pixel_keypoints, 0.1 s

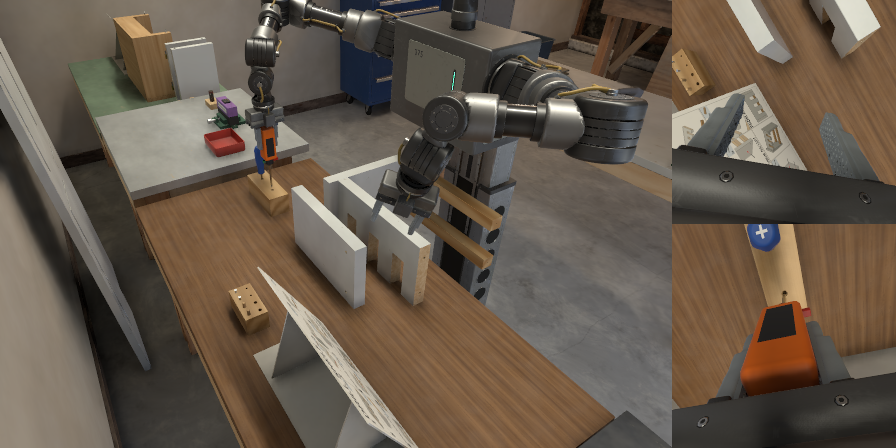R -219 -257 1536, 0 80 59, 86 -31 41, 42. L 121 -5 1010, -19 56 80, 94 34 -2, 72. Base. Camera 937, -1 -81 -59

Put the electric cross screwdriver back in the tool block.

R428327501424383503439378500 L574442500 B500500500
